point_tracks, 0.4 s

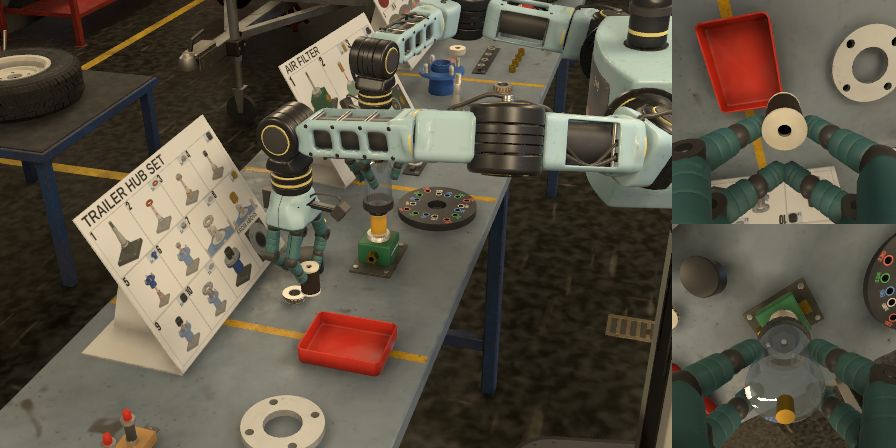R 75 -90 1608, 4 87 50, 77 -35 54, 31, tips 19 -23 130, 19 24 130, -19 25 130, -19 -23 130. L -57 63 1333, 4 87 49, -49 45 -75, 22, tips 18 19 131, 19 -19 130, -19 -5 125, -19 5 125. Base. Camera 904, -4 -87 -50
0: (374.7, 112.0, 1.549)
1: (365.6, 177.8, 1.595)
2: (386.5, 168.9, 1.622)
3: (0.019, -0.023, 0.130)
4: (0.019, 0.024, 0.130)
5: (-0.019, 0.025, 0.130)
6: (-0.019, -0.023, 0.130)
10: (291.8, 194.3, 1.274)
11: (289.9, 271.6, 1.318)
12: (304.4, 258.0, 1.349)
13: (0.018, 0.019, 0.131)
14: (0.019, -0.019, 0.130)
15: (-0.019, -0.005, 0.125)
16: (-0.019, 0.005, 0.125)
base: (0.000, 0.000, 0.000)

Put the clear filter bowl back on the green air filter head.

0: (375.9, 137.5, 1.574)
1: (369.5, 200.3, 1.623)
2: (384.2, 193.9, 1.643)
3: (0.018, -0.002, 0.122)
4: (0.019, -0.011, 0.113)
5: (-0.019, -0.011, 0.112)
6: (-0.019, 0.011, 0.113)
10: (291.9, 194.1, 1.274)
11: (292.6, 269.0, 1.323)
12: (302.0, 260.2, 1.344)
13: (0.018, -0.006, 0.119)
14: (0.022, 0.017, 0.110)
15: (-0.019, 0.014, 0.113)
16: (-0.019, -0.014, 0.112)
